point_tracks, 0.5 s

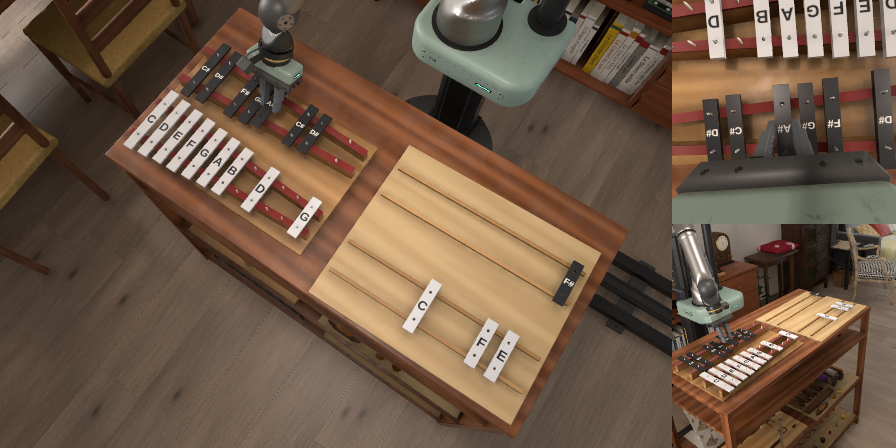R -142 -264 1171, -17 58 80, -83 -52 21, 22. Base. Camera 1942, -2 -33 -94
0: (274.2, 56.4, 1.076)
1: (277.6, 106.5, 1.167)
2: (262.3, 97.4, 1.175)
base: (0.000, 0.000, 0.000)

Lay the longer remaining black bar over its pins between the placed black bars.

0: (275.2, 59.8, 1.085)
1: (276.9, 108.3, 1.177)
2: (264.9, 101.2, 1.184)
